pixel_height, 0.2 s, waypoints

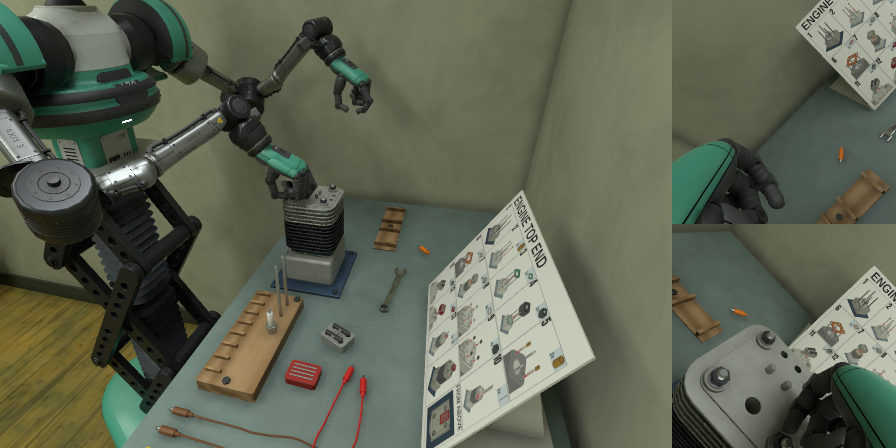R -99 375 762, 0 100 -1, 100 0 -4, 8, tips 17 31 107, 18 63 108, 7 44 74, -10 41 66, -21 39 60. L 40 247 1009, 0 100 0, -89 0 45, 10, tips 18 -29 106, 17 -64 108, 7 -44 74, -10 -40 66, -22 -39 59. Base. Camera 582, -1 49 87, 100 1 0

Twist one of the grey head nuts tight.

R292201207501490500501t500500500i500500500m500500500r500500499l500500500 L352113335500500500501t500501500i500500500m500500500r500500500l500500500 B500500500
